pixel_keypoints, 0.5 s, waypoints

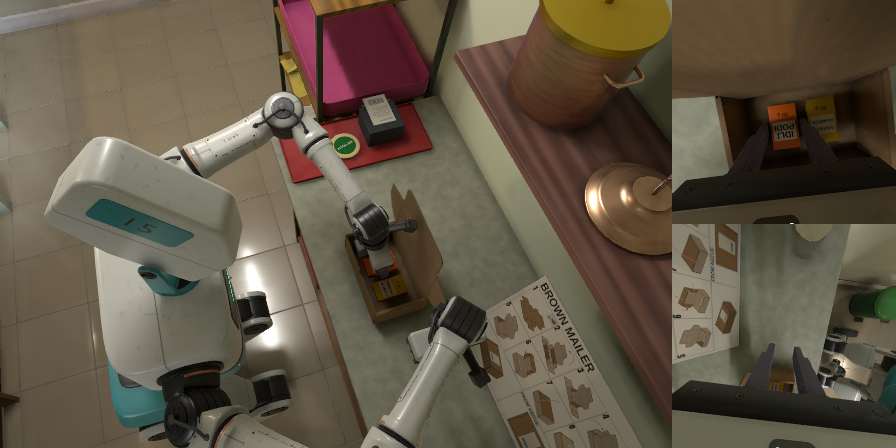R 191 267 1012, -2 45 89, -96 25 -15, 34. L 111 99 1287, 14 40 90, 30 85 -43, 58. Base. Camera 1215, 2 -45 -89

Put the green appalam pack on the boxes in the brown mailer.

R605674501 L540504445 B500500500
